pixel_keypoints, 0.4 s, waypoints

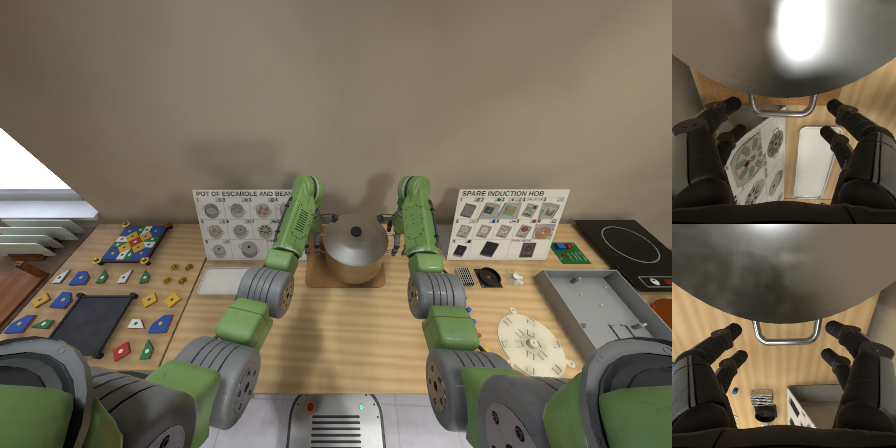R 227 63 844, 0 65 76, 1 -76 65, 94, tips 18 -55 147, 18 55 147, -18 54 147, -18 -55 147. L -83 60 847, 0 64 77, -1 77 -64, 95, tips 18 56 146, 18 -56 146, -18 -55 147, -18 54 147. Base. Head 0 49. Camera 827, 0 -65 -76

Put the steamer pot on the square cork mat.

R573480398568538401561496418t500499500i500500500m500500500r500500500 L472479400474534410476498410t500500500m500501499r500500500 B500500500 E499500
